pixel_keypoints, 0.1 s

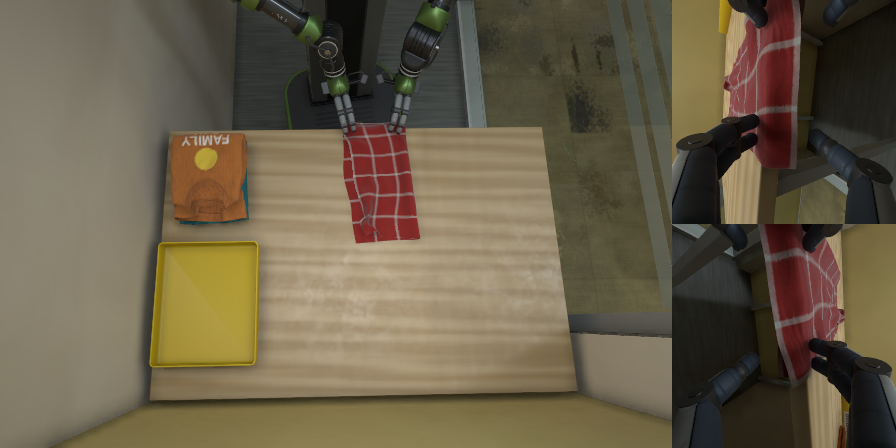R 35 -276 1204, 25 92 29, 2 29 -96, 54, tips 0 -35 146, 12 35 147, -12 37 147. L 163 -277 1205, -24 93 28, -2 -29 96, 54, tips 0 36 145, 12 -35 147, -12 -36 147. Base. Camera 1093, 1 -22 -97

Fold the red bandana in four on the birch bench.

R501287501511351498512353505t500500500i500500500m500495499 L568287501554350497558353504t500500500i500500500m500504500 B500500500
